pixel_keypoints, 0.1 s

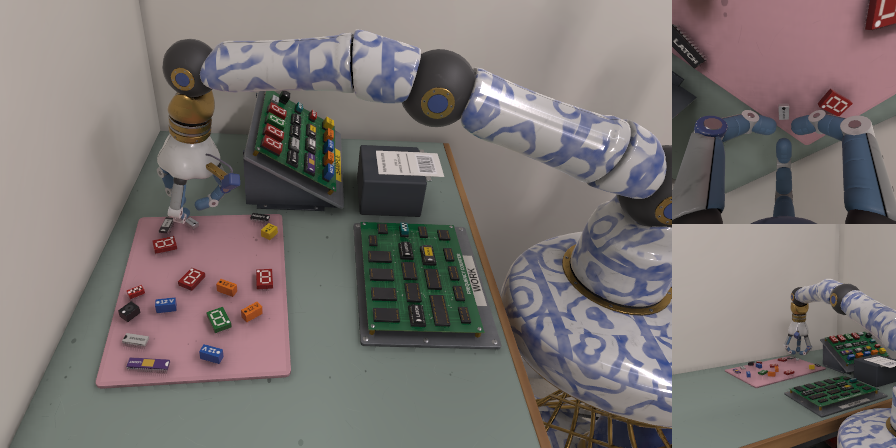R -242 -24 889, -20 73 65, -91 11 -40, 20, tips 0 -18 133, 15 9 133, -16 9 133. Base. Camera 594, 6 -77 -63

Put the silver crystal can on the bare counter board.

R353399511363485509341489511t500500500i500500500m500501500 B500500500
